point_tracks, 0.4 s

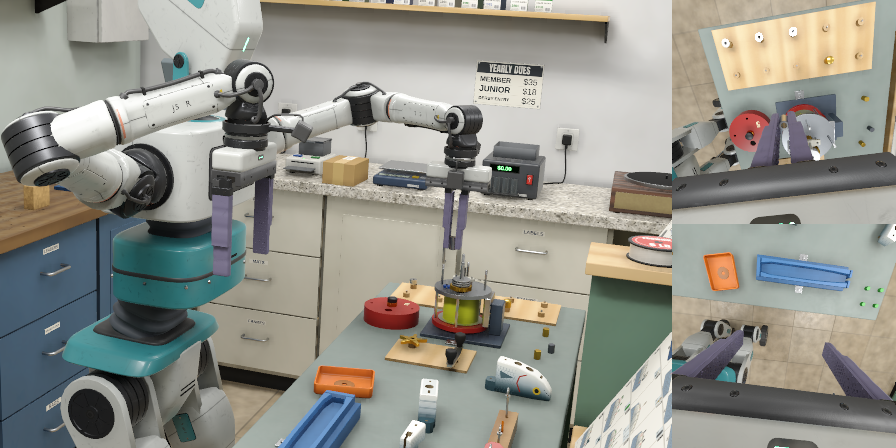R -140 48 1409, -5 97 23, -33 20 -92, 128. L 246 39 1988, -6 97 23, 95 12 -28, 13. Base. Camera 654, 5 -97 -23
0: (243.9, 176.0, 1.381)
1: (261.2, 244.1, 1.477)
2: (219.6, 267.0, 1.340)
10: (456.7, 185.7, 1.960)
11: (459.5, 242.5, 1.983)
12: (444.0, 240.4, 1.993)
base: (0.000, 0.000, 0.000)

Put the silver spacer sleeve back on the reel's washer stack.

0: (243.9, 176.0, 1.381)
1: (261.2, 244.1, 1.477)
2: (219.6, 267.1, 1.340)
10: (466.6, 177.1, 1.866)
11: (467.7, 236.7, 1.890)
12: (454.9, 235.1, 1.897)
